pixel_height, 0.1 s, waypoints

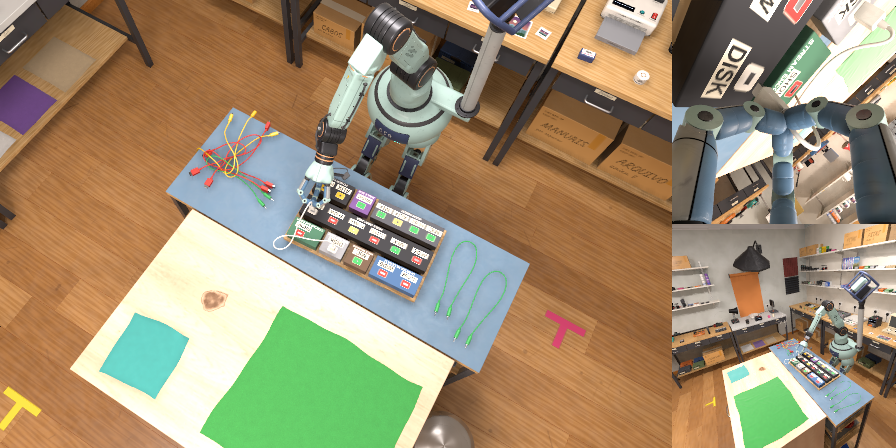R -49 1525 695, -25 69 -67, -19 -72 -67, 0, tips 0 -6 131, 9 3 133, -8 3 133. Base. Camera 1626, 2 92 38, 100 -2 0

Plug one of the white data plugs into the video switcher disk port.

R311204101499507499499t500506496i488495491m512494491 B500500500
